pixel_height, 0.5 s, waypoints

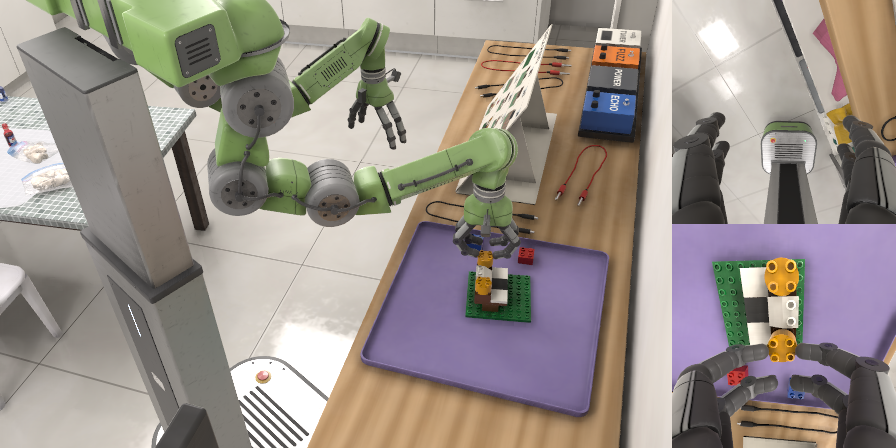R 223 988 1073, 0 100 0, -98 0 20, 25, tips 18 -22 131, 18 19 130, -18 14 129, -18 -15 129. L 20 961 1521, 0 100 0, 68 0 -74, 126, tips 18 74 147, 18 -74 147, -18 -74 147, -18 74 147. Base. Camera 1068, -6 64 77, 100 9 0

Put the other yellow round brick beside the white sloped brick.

R484253075500505500485t500503499i500495498m500500500r500500500 L376130107500500500500
